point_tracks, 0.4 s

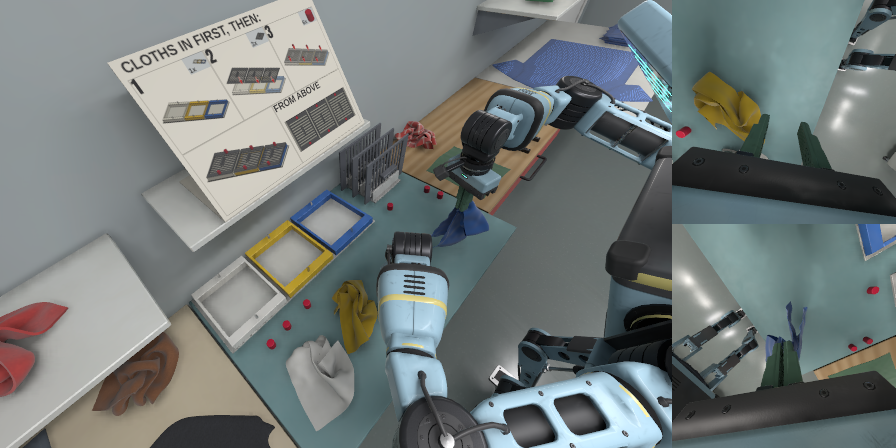R 318 -49 755, 9 65 76, -50 -63 60, 3. L 163 185 729, 9 65 76, 72 48 -50, 40. Base. Camera 821, -9 -64 -76
0: (473.3, 166.2, 0.664)
1: (464.5, 206.4, 0.749)
2: (457.8, 201.1, 0.762)
10: (406.3, 273.4, 0.638)
11: (412.6, 306.9, 0.713)
12: (392.0, 291.7, 0.744)
base: (0.000, 0.000, 0.000)

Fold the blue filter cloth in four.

0: (497.9, 149.3, 0.608)
1: (485.9, 194.4, 0.693)
2: (477.3, 189.4, 0.705)
